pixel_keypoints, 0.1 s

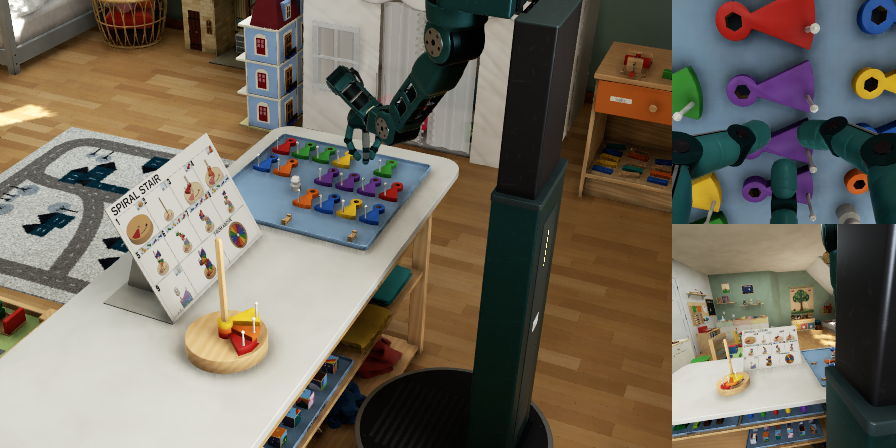R 80 -186 2646, 3 89 45, -84 26 -47, 22, tips 0 -20 152, 17 10 152, -17 10 152. Base. Camera 1327, 1 -85 -52

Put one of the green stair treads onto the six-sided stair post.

R539329517546384519530391519t500500500i500500500m500501500 B500500500
